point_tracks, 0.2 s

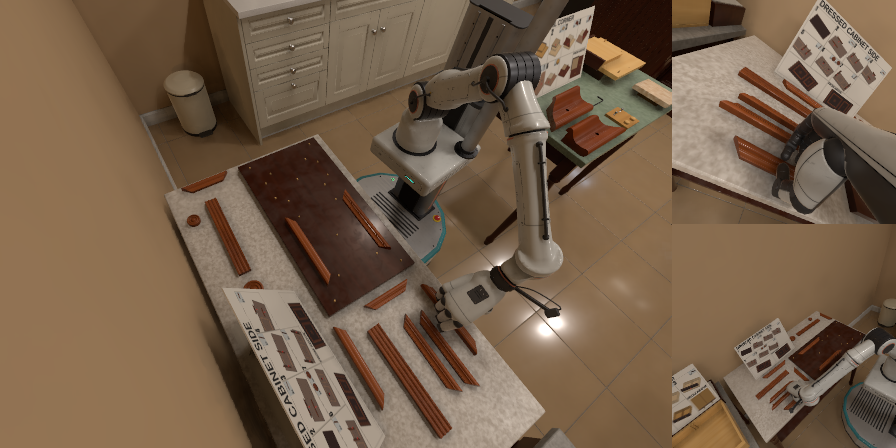R 323 273 873, -8 51 85, -90 34 -28, 0, tips 24 51 154, 26 79 158, 9 61 101, -14 57 90, -30 55 81. Base. Camera 873, 7 -51 -86
0: (468.8, 307.9, 0.770)
1: (452.7, 318.3, 0.876)
2: (447.0, 321.4, 0.870)
3: (0.024, 0.051, 0.154)
4: (0.026, 0.079, 0.158)
5: (0.009, 0.061, 0.101)
6: (-0.014, 0.057, 0.090)
7: (-0.030, 0.055, 0.081)
base: (0.000, 0.000, 0.000)

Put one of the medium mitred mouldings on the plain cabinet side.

0: (469.4, 307.8, 0.768)
1: (453.1, 318.2, 0.874)
2: (447.5, 321.3, 0.868)
3: (0.025, 0.060, 0.151)
4: (0.028, 0.069, 0.153)
5: (0.009, 0.061, 0.096)
6: (-0.014, 0.057, 0.086)
7: (-0.029, 0.056, 0.077)
